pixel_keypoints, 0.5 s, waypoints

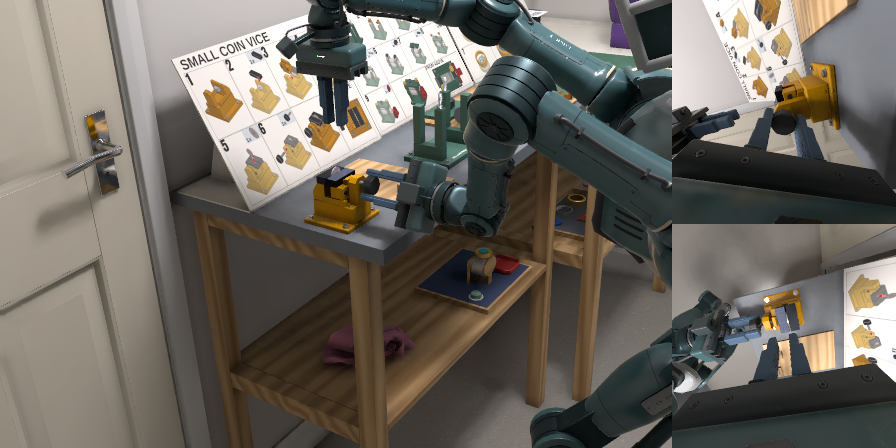R -1 -177 1352, 7 90 43, -80 -21 57, 16. L 60 -64 1364, -79 -22 57, -24 97 3, 30. Base. Camera 621, -6 -90 -44

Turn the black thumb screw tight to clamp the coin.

R493231500507340500490336500 L597463500530470500539411499 B500500500
